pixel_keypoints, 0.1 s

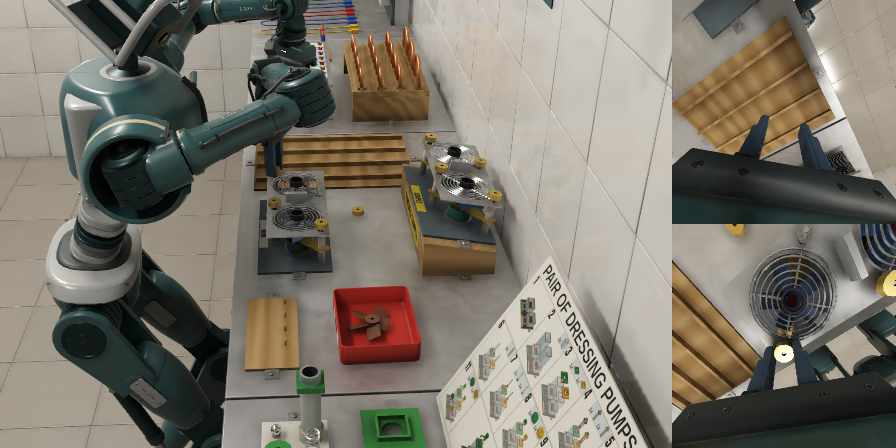R -130 -120 1866, 2 87 50, -33 47 -81, 24. L -100 -301 2023, 0 86 51, -75 -34 57, 42. Base. Camera 942, 0 -86 -51

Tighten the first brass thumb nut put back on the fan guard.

R435337500440413495436418505 L455229500 B500500500
